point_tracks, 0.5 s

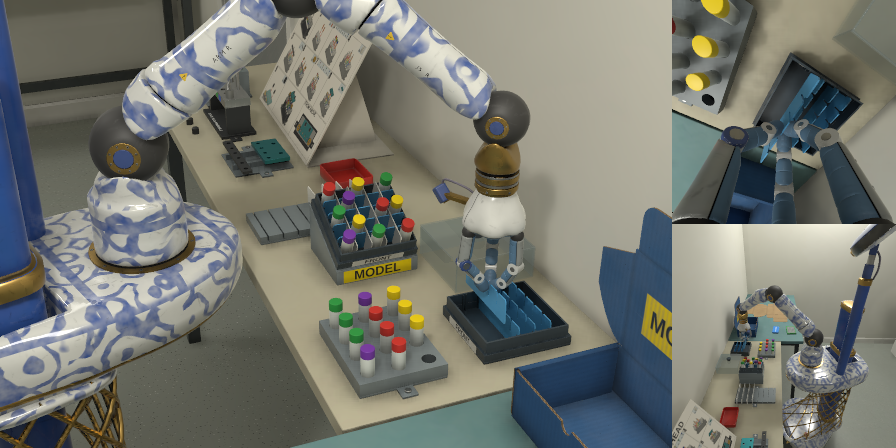R 222 83 1377, 1 88 47, 94 -16 29, 0, tips 0 -9 146, 5 4 146, -6 4 146. Base. Camera 818, -2 -88 -47
0: (494.0, 206.3, 1.321)
1: (482.2, 281.8, 1.374)
2: (494.6, 279.3, 1.380)
3: (0.000, -0.009, 0.146)
4: (0.005, 0.004, 0.146)
5: (-0.006, 0.004, 0.146)
base: (0.000, 0.000, 0.000)

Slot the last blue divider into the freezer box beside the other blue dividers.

0: (495.1, 217.1, 1.331)
1: (479.3, 292.2, 1.382)
2: (496.1, 289.1, 1.390)
3: (0.000, 0.005, 0.138)
4: (-0.013, -0.007, 0.133)
5: (0.012, -0.006, 0.133)
